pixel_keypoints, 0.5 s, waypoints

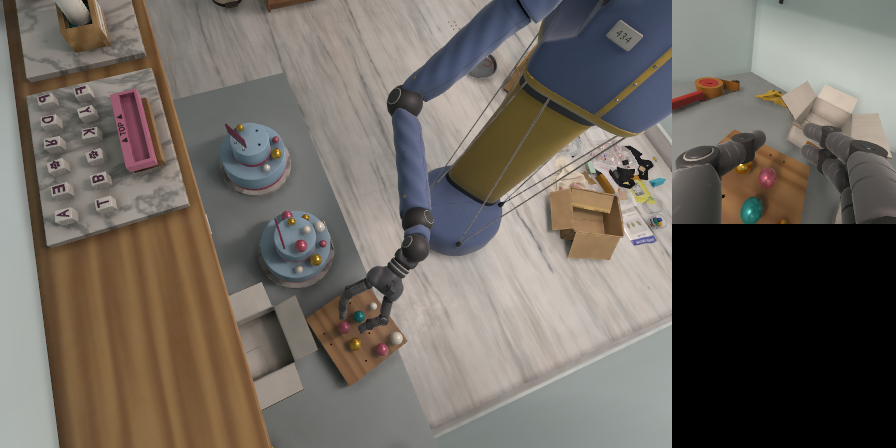R 52 268 1012, -63 77 13, -78 -63 -5, 47, tips 0 -35 177, 15 34 178, -15 34 178. Base. Camera 1262, 7 -33 -94

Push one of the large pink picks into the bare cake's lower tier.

R541591567526642581510626578t500500500i500500500m500500500 B500500500
